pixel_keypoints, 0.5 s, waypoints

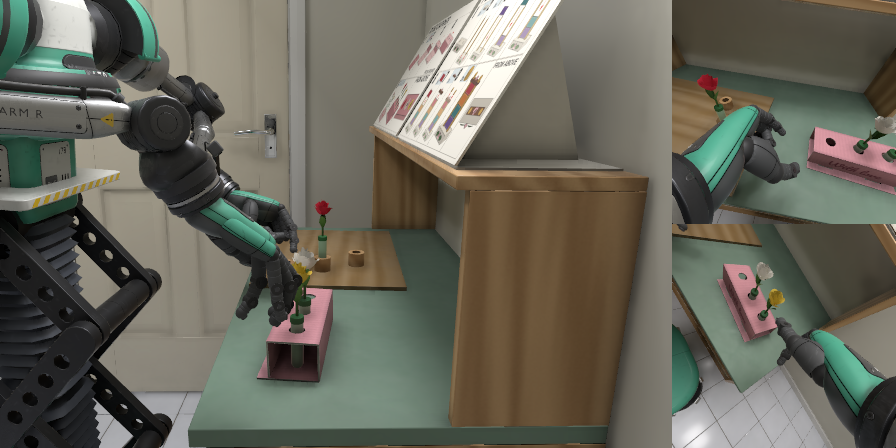R -119 98 572, -15 97 17, 86 4 52, 0, tips 64 96 80, 21 63 125, -2 93 117, -13 90 122, -32 88 110. L -109 45 920, 32 86 -39, -89 13 -44, 32, tips 15 -14 125, 15 -79 126, 6 -43 74, -10 -41 66, -21 -39 60. Base. Camera 1136, 1 -97 -24

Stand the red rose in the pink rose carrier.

R407473500t500500500i500500500m499499500r501501500l499503499 L436428648436499655462496652t500500500i500500500m500500499r500500499l499500499 B500500500
